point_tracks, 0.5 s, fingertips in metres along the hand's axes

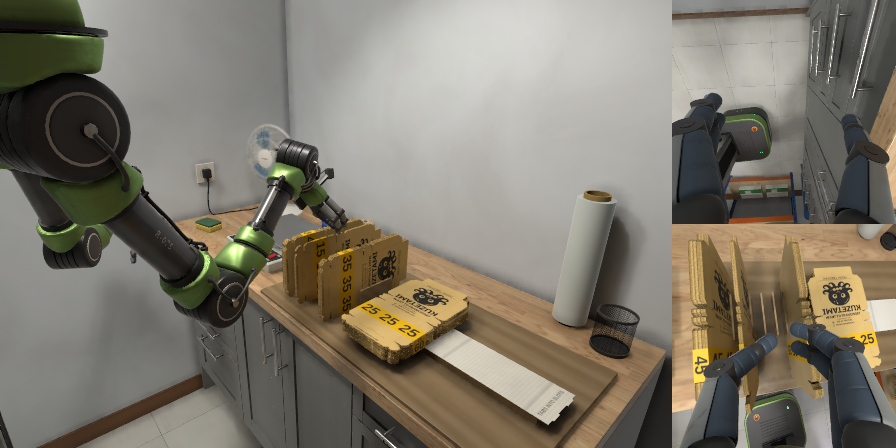R 0 2 1071, 56 68 47, 57 9 -81, 14, tips 0 -16 145, 12 15 146, -12 15 147. L -629 101 1449, 1 92 39, 85 -21 48, 126, tips 0 75 145, 12 -74 147, -12 -74 147. Base. Camera 1538, 0 -93 -36
0: (307.6, 190.4, 1.015)
1: (331.3, 223.1, 1.085)
2: (338.8, 224.4, 1.058)
3 thumb: (0.000, -0.016, 0.145)
4 index: (0.012, 0.015, 0.146)
5 middle: (-0.012, 0.015, 0.147)
10: (148.8, 220.1, 1.402)
11: (176.7, 246.9, 1.484)
12: (132.3, 257.0, 1.414)
13 thumb: (0.000, 0.075, 0.145)
14 index: (0.012, -0.074, 0.147)
15 middle: (-0.012, -0.074, 0.147)
base: (0.000, 0.000, 0.000)

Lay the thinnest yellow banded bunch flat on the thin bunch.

0: (309.4, 188.7, 1.079)
1: (330.2, 219.5, 1.153)
2: (337.1, 221.5, 1.126)
3 thumb: (0.000, -0.016, 0.146)
4 index: (0.012, 0.015, 0.147)
10: (148.8, 220.1, 1.402)
11: (176.7, 246.9, 1.483)
12: (132.3, 257.0, 1.414)
